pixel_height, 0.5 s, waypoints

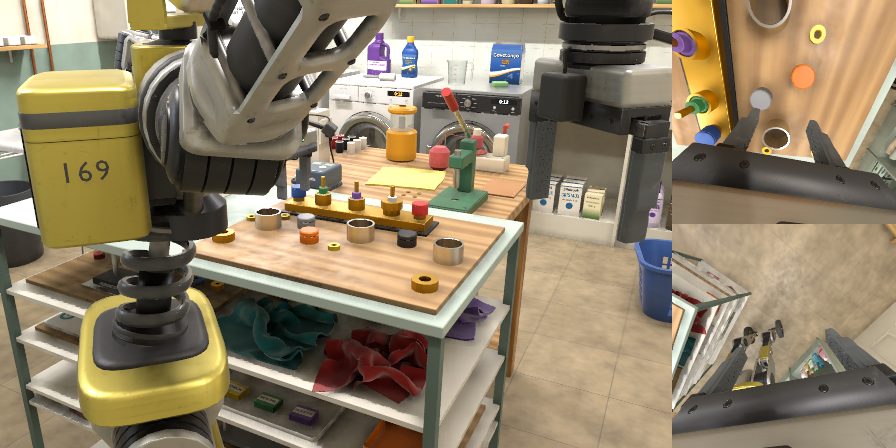R 213 168 511, 0 100 0, 33 0 -95, 110. L -90 371 1239, 0 100 0, -57 0 -82, 66. Base. Camera 482, 0 34 94, 100 0 0

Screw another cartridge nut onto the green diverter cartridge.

R580203314 L238207078499412501500 B500500500
